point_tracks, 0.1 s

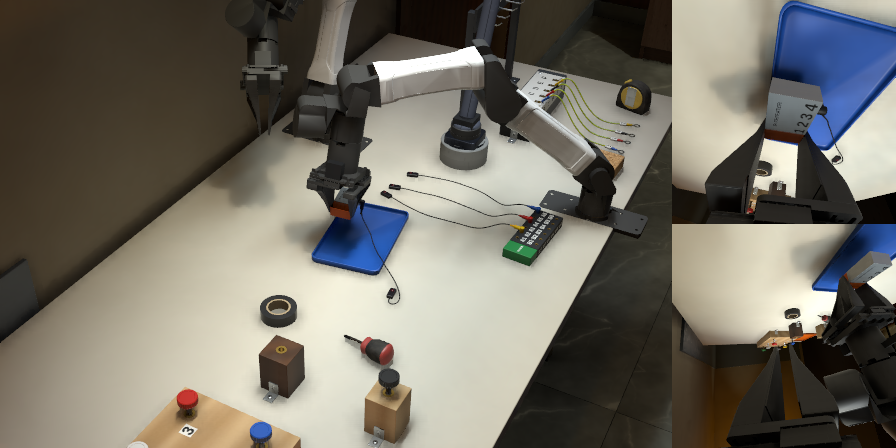R -132 -175 1694, 3 97 -23, 100 -2 7, 14. L 12 -28 1703, -14 92 37, 93 25 -26, 39. Camera 1030, 0 -81 -58
0: (262.3, 66.4, 1.721)
1: (254.2, 127.5, 1.693)
2: (272.5, 127.3, 1.695)
10: (350.7, 146.0, 1.659)
11: (356.3, 211.6, 1.696)
12: (326.3, 203.9, 1.711)

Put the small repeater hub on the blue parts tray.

0: (258.4, 65.7, 1.726)
1: (251.3, 127.3, 1.701)
2: (269.5, 126.7, 1.703)
10: (346.0, 148.6, 1.677)
11: (348.3, 212.7, 1.716)
12: (323.7, 206.0, 1.728)
